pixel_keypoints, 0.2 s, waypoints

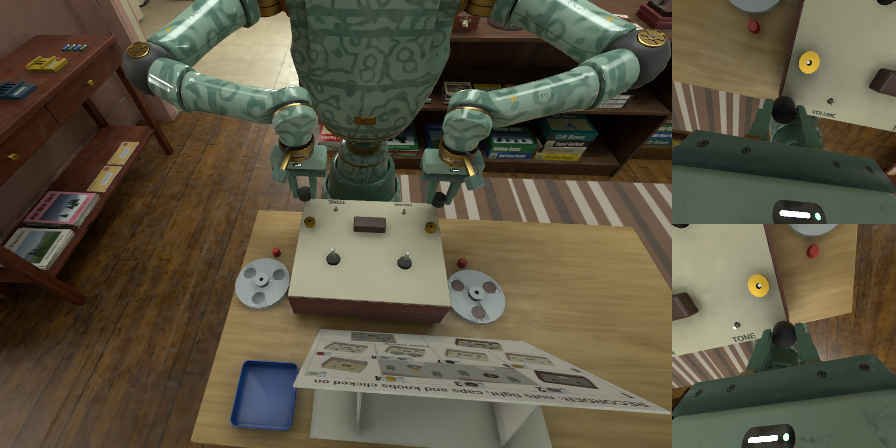R -73 -74 720, 3 60 80, -100 -5 7, 31. L 233 -59 698, 2 61 79, -100 -5 6, 31. Base. Camera 671, -3 -60 -80

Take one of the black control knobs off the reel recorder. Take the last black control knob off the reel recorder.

R442398542458456538442455536 L637407532612465527628466529 B500500500
